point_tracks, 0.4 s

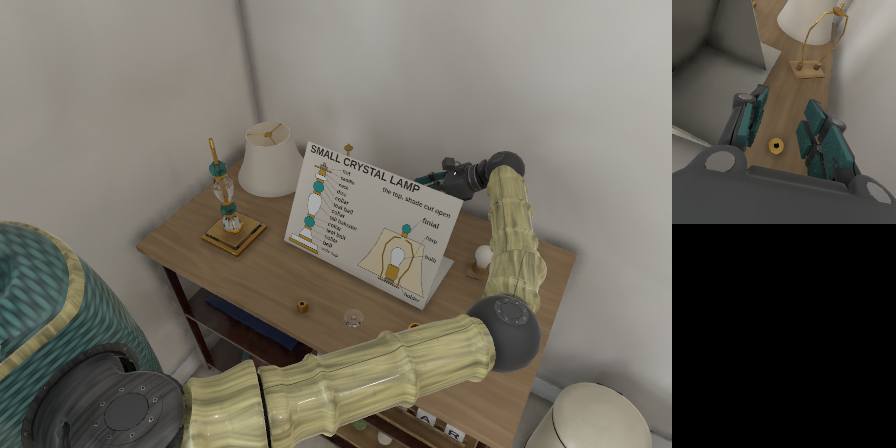R 223 -84 1233, -72 17 67, 44 -64 63, 47. Base. Camera 943, -3 -70 -71
0: (460.7, 180.5, 1.152)
1: (415.5, 199.0, 1.212)
2: (423.8, 183.7, 1.254)
base: (0.000, 0.000, 0.000)

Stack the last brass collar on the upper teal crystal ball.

0: (459.9, 196.5, 1.188)
1: (416.0, 210.2, 1.255)
2: (426.6, 195.7, 1.294)
